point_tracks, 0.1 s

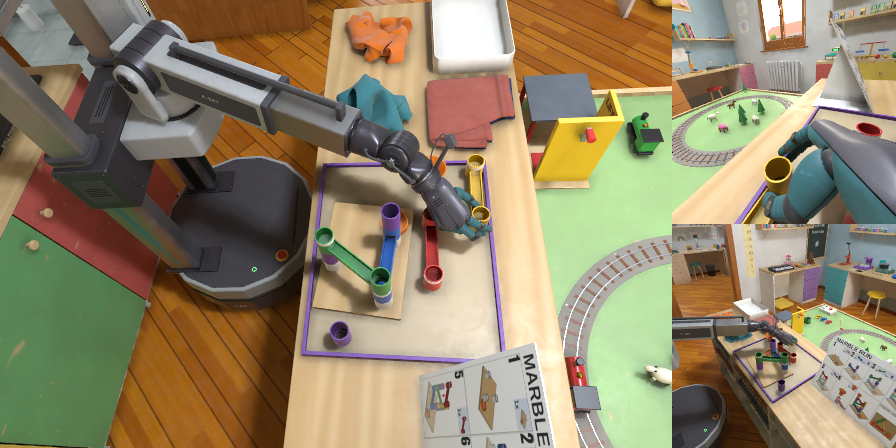R 307 -15 935, 77 22 60, 15 86 -50, 51, tips 15 15 122, 23 80 123, 6 80 123, -9 31 78, -18 32 70. Base. Camera 1662, -14 -48 -87
0: (443.5, 202.4, 0.863)
1: (472.9, 202.5, 0.953)
2: (483.1, 230.4, 0.918)
3: (0.015, 0.015, 0.122)
4: (0.023, 0.080, 0.123)
5: (0.006, 0.080, 0.123)
6: (-0.009, 0.031, 0.078)
7: (-0.018, 0.032, 0.070)
base: (0.000, 0.000, 0.000)

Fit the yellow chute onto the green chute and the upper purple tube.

0: (443.3, 202.4, 0.863)
1: (472.9, 202.9, 0.953)
2: (482.8, 229.9, 0.919)
3: (0.015, 0.016, 0.122)
4: (0.023, 0.078, 0.123)
5: (0.006, 0.077, 0.123)
6: (-0.009, 0.031, 0.077)
7: (-0.017, 0.032, 0.071)
